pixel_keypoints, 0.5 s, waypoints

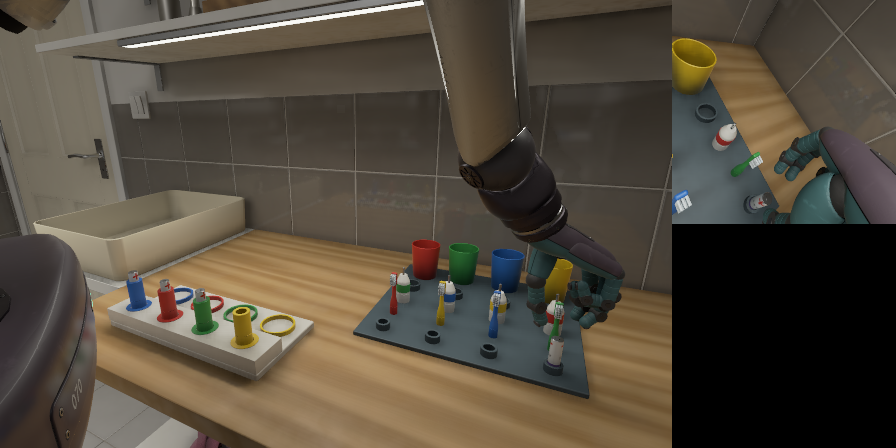R 288 116 486, 2 96 29, 100 -3 3, 37, tips 15 20 124, 23 72 126, 6 73 125, -10 40 66, -21 39 60. Base. Camera 351, -3 -96 -29

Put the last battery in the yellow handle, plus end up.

R734546524t500500500i500500500m500500500r500500500l500500500 B500500500
